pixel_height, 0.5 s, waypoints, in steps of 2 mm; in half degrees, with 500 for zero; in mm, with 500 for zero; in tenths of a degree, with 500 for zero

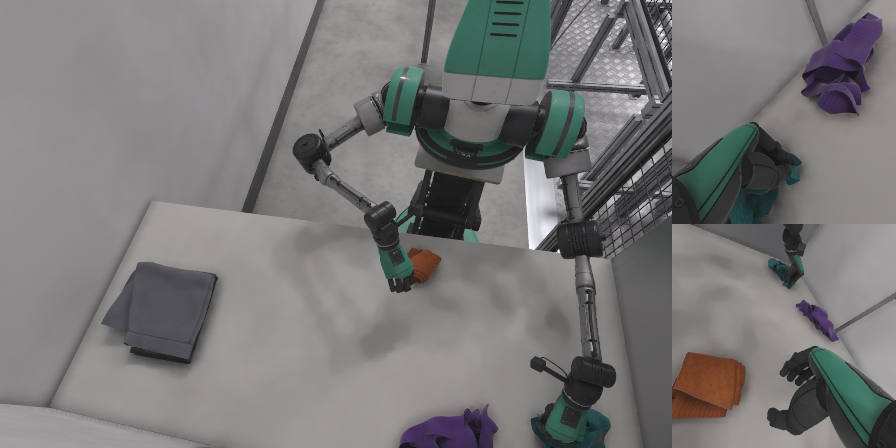R 100 1004 401, -3 100 8, 45 8 -89, 49, tips 15 15 124, 21 79 125, 4 79 125, -12 79 122, -27 81 109. L 428 1093 26, -1 100 -2, 39 3 92, 0, tips 15 -43 125, 21 -51 126, 4 -45 123, -13 -47 122, -28 -49 109. Base. Camera 1950, -7 87 49, 100 8 0

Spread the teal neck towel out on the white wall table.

R398273473500500500499t500500500i500500500m500500500r500500500l500500500 L547421451494502501500t506461477i497524488m501505497r500499500l500499500
